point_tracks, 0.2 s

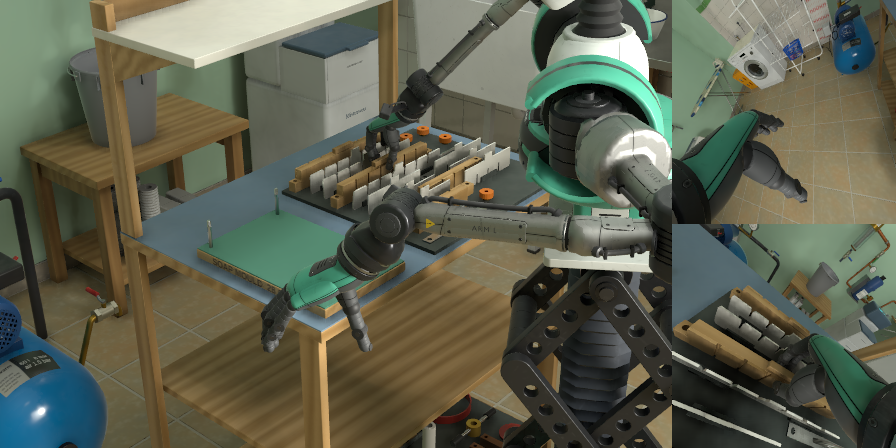R 105 -136 2341, 4 88 47, -72 -30 63, 15, tips 15 32 124, 24 61 125, 7 62 125, -10 40 62, -21 39 56. L -21 147 1361, 3 88 47, 98 8 -20, 96, tips 15 12 123, 21 -106 124, 4 -106 125, -13 -107 122, -28 -104 102. Base. Camera 1833, -3 -88 -47
0: (381.7, 110.9, 2.285)
1: (388.5, 163.7, 2.330)
2: (376.7, 159.5, 2.351)
3: (0.015, 0.032, 0.124)
4: (0.024, 0.061, 0.125)
5: (0.007, 0.062, 0.125)
6: (-0.010, 0.040, 0.062)
7: (-0.021, 0.039, 0.056)
10: (315.4, 256.3, 1.305)
11: (363.0, 342.0, 1.349)
12: (275.2, 332.9, 1.373)
13: (0.015, 0.012, 0.123)
14: (0.021, -0.106, 0.124)
15: (0.004, -0.106, 0.125)
16: (-0.013, -0.107, 0.122)
17: (-0.028, -0.104, 0.102)
base: (0.000, 0.000, 0.000)

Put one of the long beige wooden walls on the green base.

0: (381.6, 102.2, 2.274)
1: (386.0, 154.5, 2.324)
2: (379.0, 152.1, 2.337)
3: (0.017, 0.049, 0.119)
4: (0.023, 0.053, 0.123)
5: (0.005, 0.052, 0.121)
6: (-0.010, 0.040, 0.059)
7: (-0.020, 0.040, 0.054)
10: (315.7, 256.4, 1.305)
11: (363.3, 342.2, 1.349)
12: (275.4, 333.0, 1.373)
